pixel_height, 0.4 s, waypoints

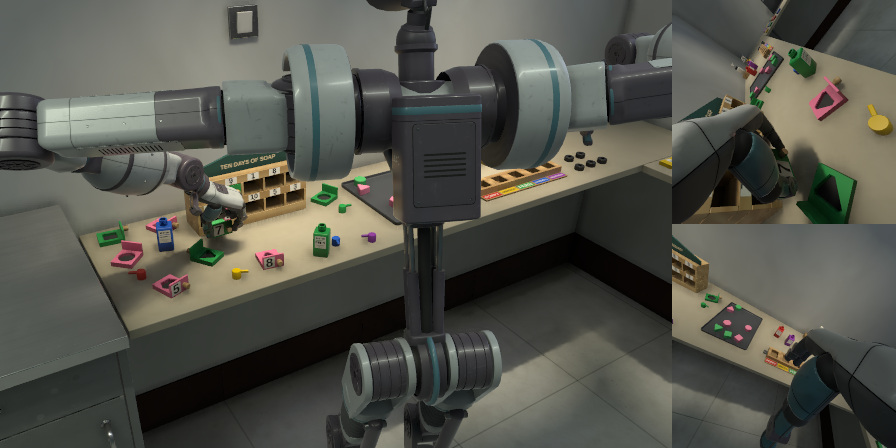R 601 571 1521, 0 100 -1, -40 1 92, 119, tips 21 -14 152, 30 130 154, 6 130 155. L -280 839 1446, -19 94 29, -84 0 -54, 31, tips 22 -24 153, 21 -93 155, 8 -56 78. Camera 897, 1 49 87, 100 -2 0

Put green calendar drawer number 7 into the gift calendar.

R567128326t500500500i500500500m500500500 L217224057503504503485t502472494i504528494m500500500
